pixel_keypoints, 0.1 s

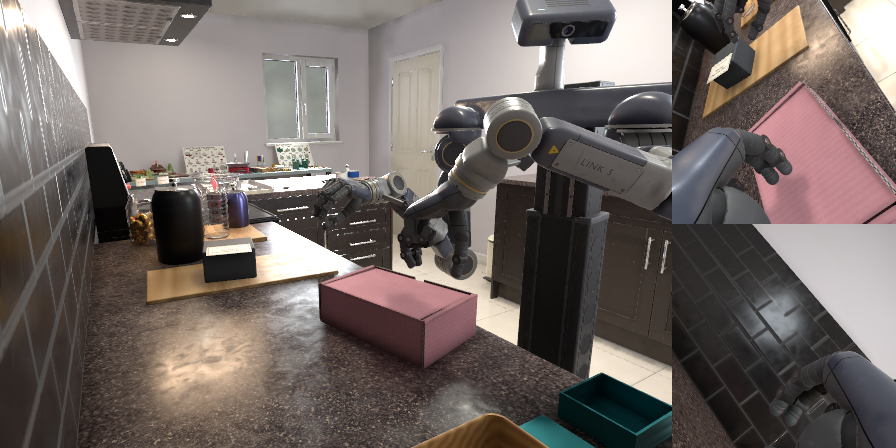R -24 -12 929, -67 69 -28, -29 -59 -76, 25, tips 15 27 125, 24 67 125, 6 67 126, -10 40 66, -21 39 60. L 157 63 673, -4 99 14, 66 13 -74, 63, tips 15 -8 124, 24 -86 125, 6 -86 125, -10 -41 66, -22 -39 60. Base. Camera 350, -2 -98 -22

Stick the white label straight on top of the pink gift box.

R514441502482503510471480513t500500500i500500500m500500500r500500500l500500499 L593445488618565495571550499t500500500i500500500m500500500r500500499l500500500 B500500500
